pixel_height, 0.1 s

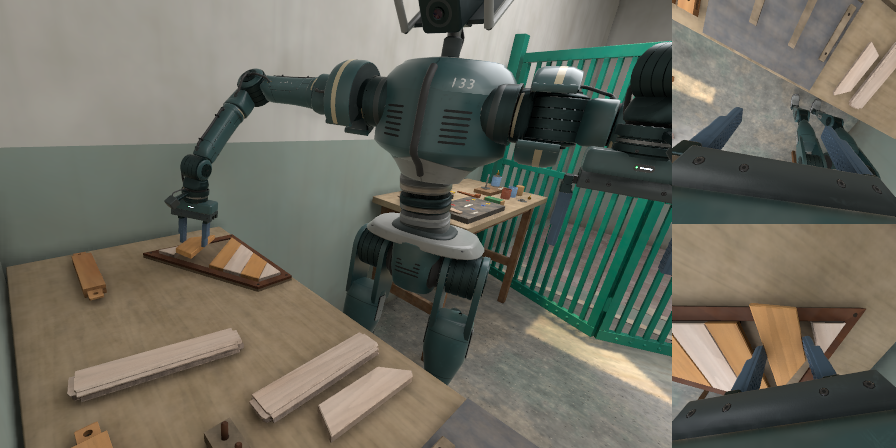R -366 415 894, -9 100 0, -99 -9 10, 51. L 363 152 403, 0 100 0, -84 0 54, 110. Base. Camera 487, 3 35 94, 100 -9 0

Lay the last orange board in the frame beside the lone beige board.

R192235069501494500493 L606247335 B500500500
